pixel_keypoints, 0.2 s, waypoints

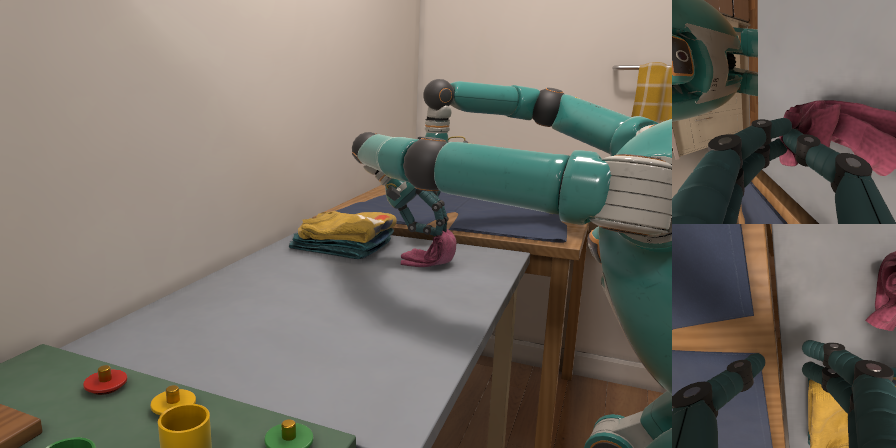R 242 -80 1438, 0 96 27, -46 24 -86, 34, tips 0 -27 145, 12 25 147, -12 25 147. L 221 10 1260, 64 76 -12, -63 61 48, 0, tips 0 8 144, 12 -1 145, -12 -3 147. Base. Camera 425, -1 -97 -26

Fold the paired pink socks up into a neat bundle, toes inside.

R599378500600448498594453502t500500500i500500500m500500500 L563448502597513501604503501t500473484i500519489m500523487
